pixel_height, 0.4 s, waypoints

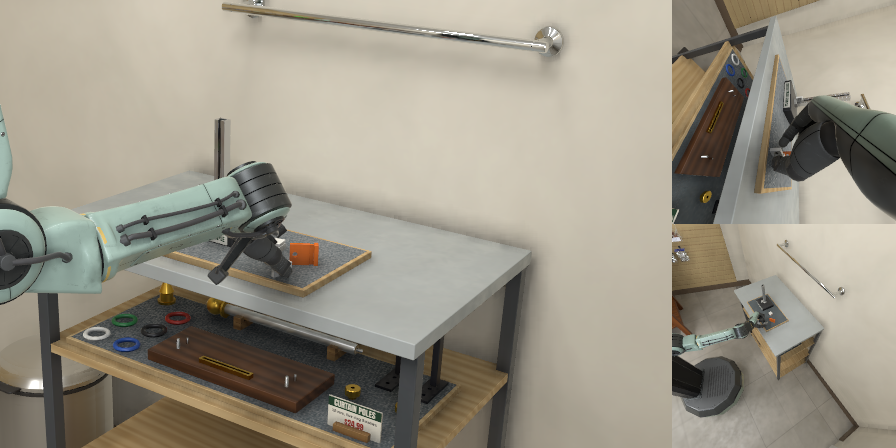R -65 514 1292, 45 74 50, -61 -16 78, 8, tips 19 37 149, 21 75 150, 8 52 90, -14 49 80. Camera 551, 2 33 94, 100 -5 0

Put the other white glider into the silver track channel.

R274263033500500500496t500504500i500496500m500500500r500500499
